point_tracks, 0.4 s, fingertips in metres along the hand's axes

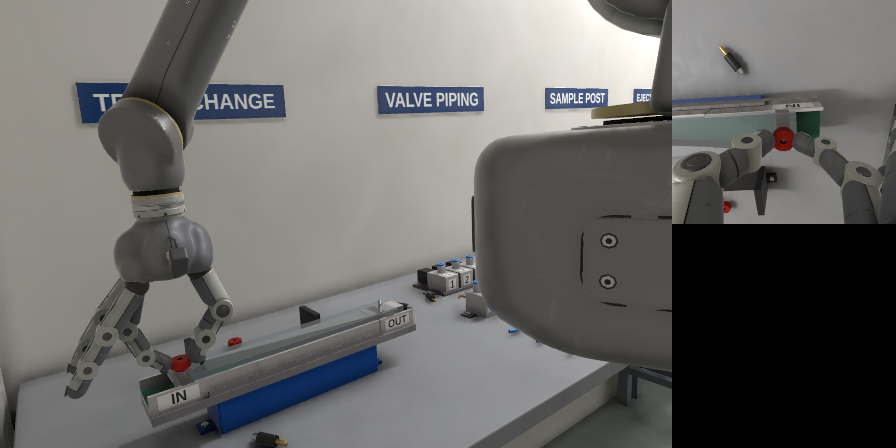R -200 163 580, 7 98 17, -89 14 -43, 17, tips 0 -22 174, 30 113 167, 0 19 177, -30 115 165. Base. Camera 361, -7 -98 -17
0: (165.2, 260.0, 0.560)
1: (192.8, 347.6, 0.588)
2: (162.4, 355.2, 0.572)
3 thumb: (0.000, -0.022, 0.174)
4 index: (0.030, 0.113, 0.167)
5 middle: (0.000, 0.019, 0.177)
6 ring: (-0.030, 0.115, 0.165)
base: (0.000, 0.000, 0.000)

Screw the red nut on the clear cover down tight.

0: (165.0, 259.9, 0.560)
1: (184.4, 352.3, 0.576)
2: (171.1, 350.3, 0.585)
3 thumb: (0.000, -0.002, 0.166)
4 index: (0.030, 0.103, 0.172)
5 middle: (0.000, -0.010, 0.163)
6 ring: (-0.030, 0.102, 0.174)
